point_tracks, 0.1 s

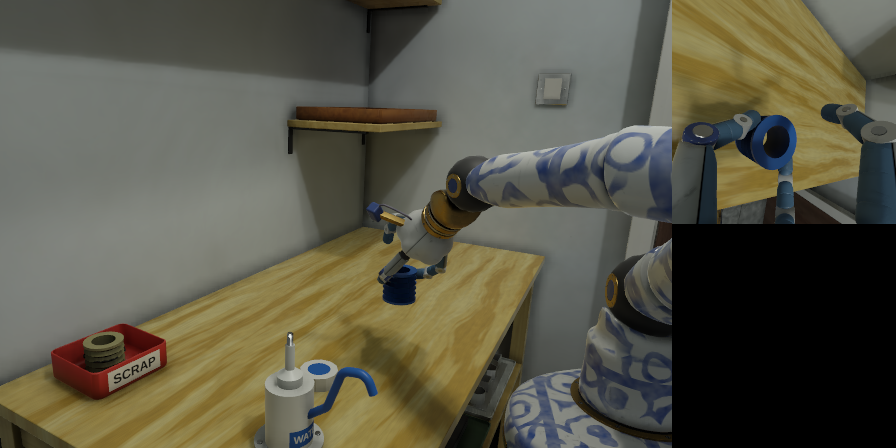R 107 71 857, -30 49 82, 67 -50 55, 70, tips 0 -37 148, 45 26 146, -33 21 147. Base. Camera 428, 3 -97 -24
0: (428.5, 230.8, 0.759)
1: (380.7, 278.6, 0.833)
2: (412.3, 250.4, 0.882)
3: (0.000, -0.037, 0.148)
4: (0.045, 0.026, 0.146)
5: (-0.033, 0.021, 0.147)
base: (0.000, 0.000, 0.000)

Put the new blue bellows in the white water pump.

0: (424.5, 223.4, 0.720)
1: (372.0, 274.1, 0.786)
2: (393.4, 247.6, 0.835)
3: (0.000, -0.021, 0.143)
4: (0.046, 0.027, 0.146)
5: (-0.019, 0.001, 0.141)
